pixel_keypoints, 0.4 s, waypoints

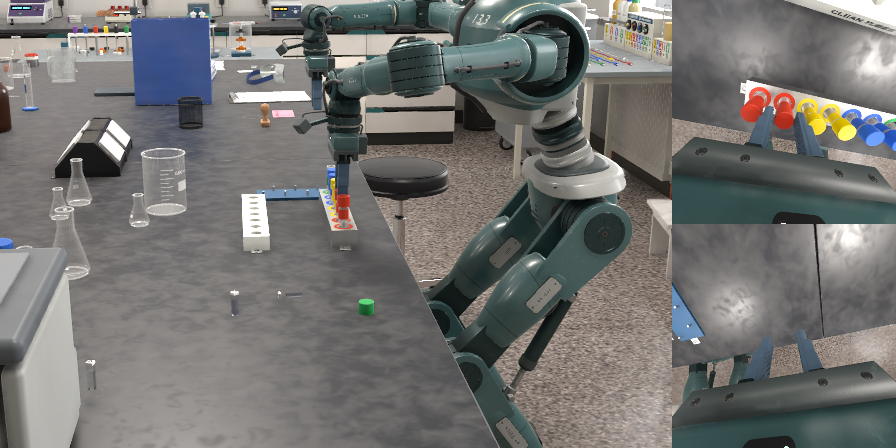R -47 -298 2518, 1 96 29, -10 -29 95, 33. L 10 -63 1983, -3 96 28, -10 -29 95, 30. Base. Camera 613, 0 -96 -29

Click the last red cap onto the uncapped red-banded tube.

R479246500 L507355499503440501506451497 B500500500
